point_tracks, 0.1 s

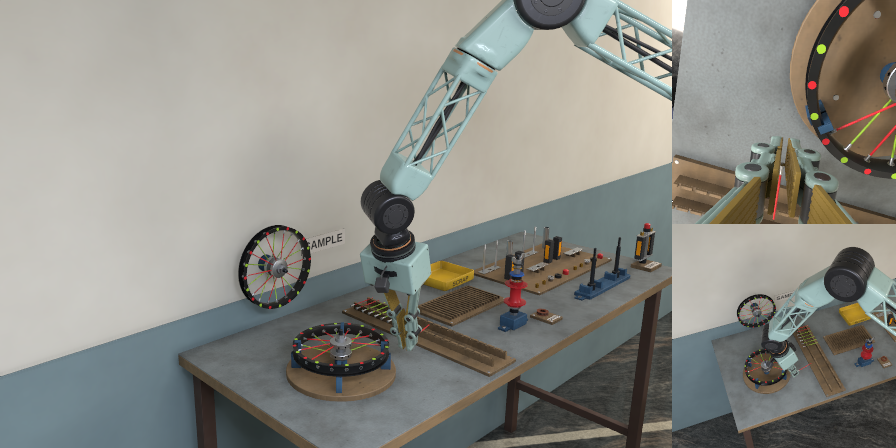R 156 251 1476, 17 84 51, -81 -17 55, 5. Base. Camera 733, 0 -96 -28
0: (399.6, 294.1, 1.414)
1: (411.1, 338.6, 1.469)
2: (401.1, 335.5, 1.483)
base: (0.000, 0.000, 0.000)

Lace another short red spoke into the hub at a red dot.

0: (398.4, 309.3, 1.347)
1: (409.6, 353.8, 1.406)
2: (400.9, 351.6, 1.416)
